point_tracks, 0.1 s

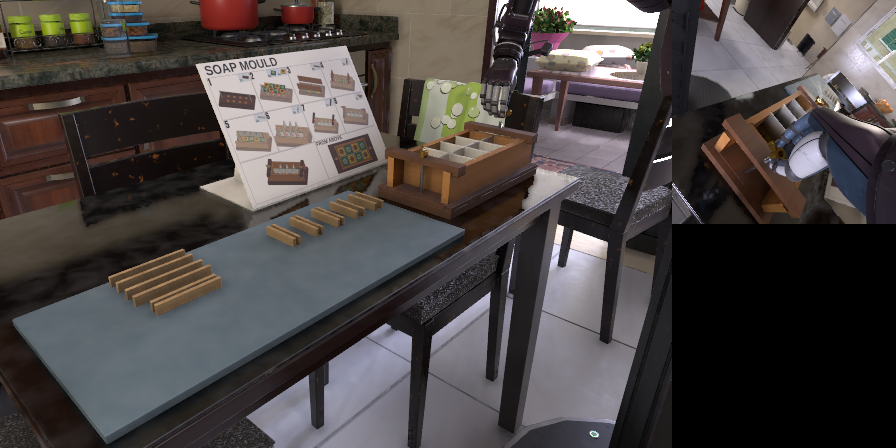R 375 -254 1185, 1 92 39, -49 34 -80, 12, tips 13 26 104, 17 51 105, 3 49 105, -11 45 103, -23 46 92. Base. Camera 1166, -1 -91 -42
0: (507.1, 55.3, 1.139)
1: (502.7, 109.7, 1.198)
2: (499.4, 112.1, 1.173)
3: (0.013, 0.026, 0.104)
4: (0.017, 0.051, 0.105)
5: (0.003, 0.049, 0.105)
6: (-0.011, 0.045, 0.103)
7: (-0.023, 0.046, 0.092)
base: (0.000, 0.000, 0.000)

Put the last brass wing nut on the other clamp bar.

0: (507.2, 55.9, 1.139)
1: (502.2, 110.7, 1.194)
2: (500.1, 112.2, 1.177)
3: (0.012, 0.032, 0.103)
4: (0.017, 0.047, 0.103)
5: (0.003, 0.047, 0.104)
